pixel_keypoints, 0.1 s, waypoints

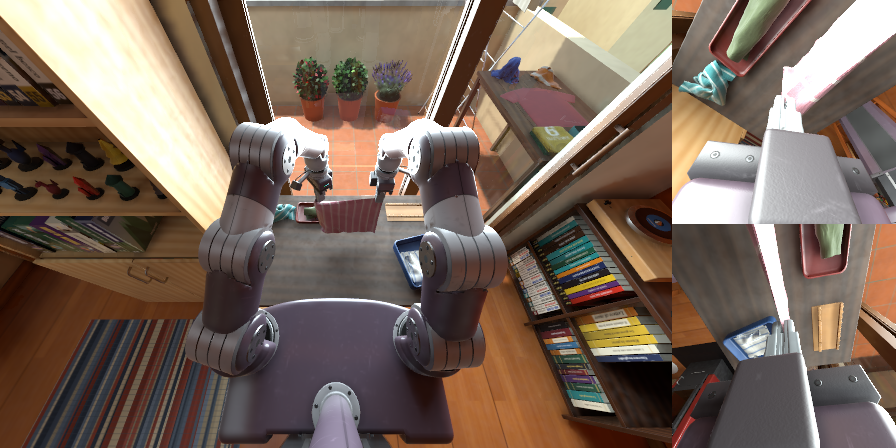R 156 -93 806, -1 55 84, 0 -84 55, 3. L -57 -97 810, 1 53 85, 57 69 -44, 2. Base. Head 0 57. Camera 899, 0 -54 -84

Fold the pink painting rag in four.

R548424500543466496542454503 L481423500486463497481455503 B500499500 E499500
